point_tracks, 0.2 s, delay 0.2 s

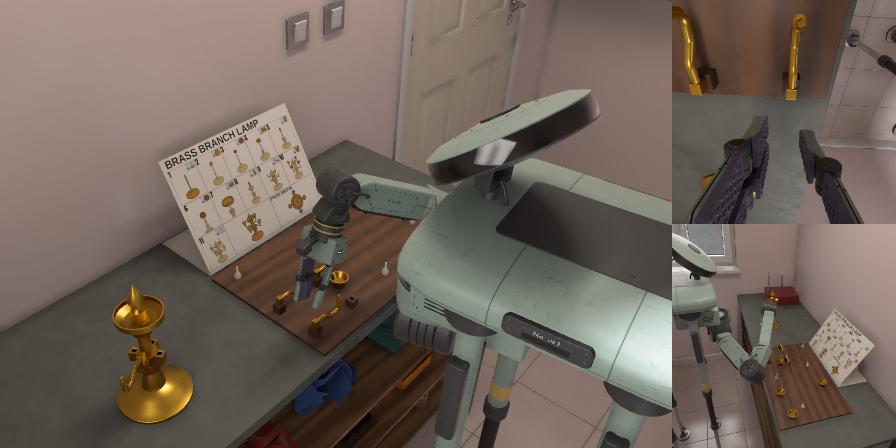R -53 150 1412, -23 91 34, 79 38 -48, 28. Base. Camera 1903, 2 -81 -59
0: (322.8, 243.0, 1.372)
1: (301.1, 289.6, 1.424)
2: (318.7, 299.4, 1.401)
base: (0.000, 0.000, 0.000)

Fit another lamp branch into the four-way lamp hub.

0: (341.9, 242.6, 1.412)
1: (317.8, 287.9, 1.460)
2: (334.4, 298.0, 1.435)
